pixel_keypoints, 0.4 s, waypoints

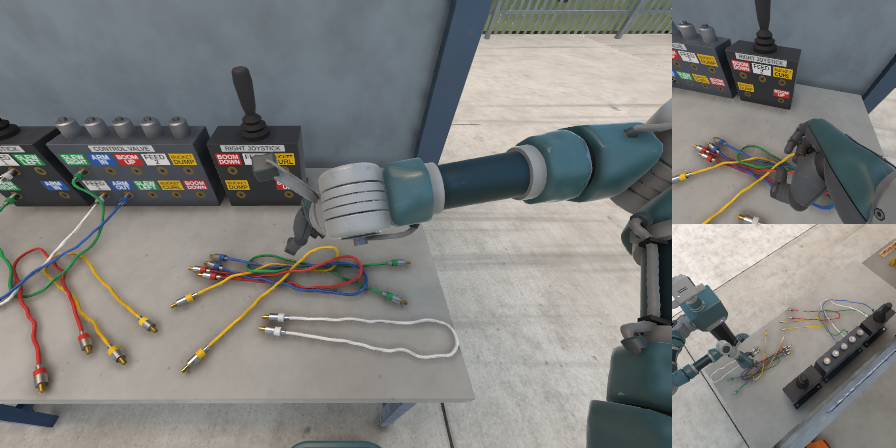R -78 27 476, -50 63 60, 11 -64 76, 12, tips 17 28 107, 17 66 108, 6 43 74, -10 40 66, -21 39 60. Base. Head 0 47. Camera 520, 0 -68 -73

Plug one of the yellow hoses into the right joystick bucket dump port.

R441498521422585491419568477t500500499i500500500m500500500r500501500l500500500
